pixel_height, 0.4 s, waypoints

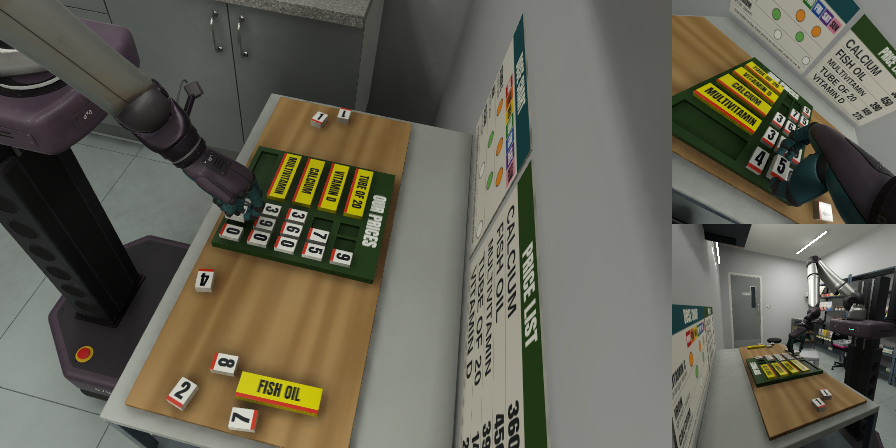R -133 622 505, 0 100 0, 97 0 -22, 31, tips 15 24 124, 23 70 126, 6 70 125, -10 42 56, -22 42 51. Base. Camera 682, 6 79 61, 100 -7 0

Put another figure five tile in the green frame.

R236209054500499500487t502520495i499490498m500490497r500500500l500500500 B500501500
